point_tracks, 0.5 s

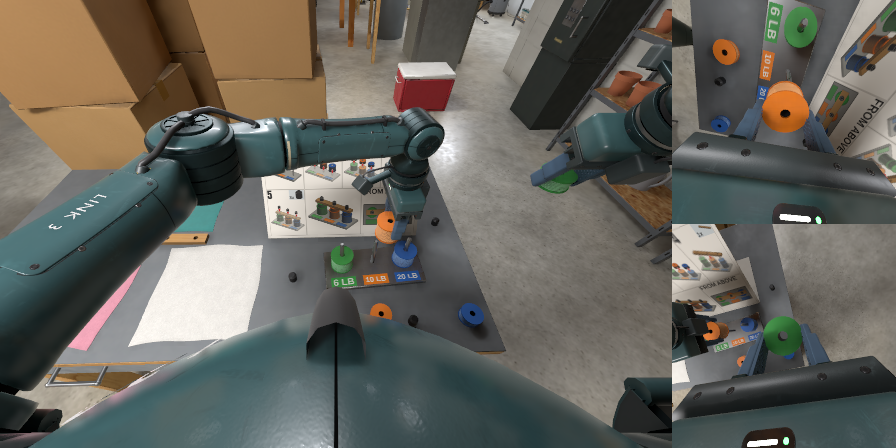R 336 -71 388, 0 24 97, 100 0 0, 44. L 122 -2 547, -1 64 77, -11 -76 64, 52. Base. Head 0 50. Camera 1389, 0 -64 -77
0: (652.2, 129.1, 0.272)
1: (535.8, 176.4, 0.388)
2: (578.3, 176.4, 0.388)
10: (403.7, 178.8, 0.455)
11: (387.9, 209.8, 0.570)
12: (396.2, 235.6, 0.525)
base: (0.000, 0.000, 0.000)
head: (0.000, 0.879)

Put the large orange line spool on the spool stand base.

0: (652.5, 128.8, 0.271)
1: (537.6, 176.2, 0.388)
2: (576.9, 176.2, 0.388)
10: (392.0, 188.4, 0.475)
11: (379.4, 217.7, 0.588)
12: (386.0, 241.4, 0.545)
head: (0.000, 0.876)
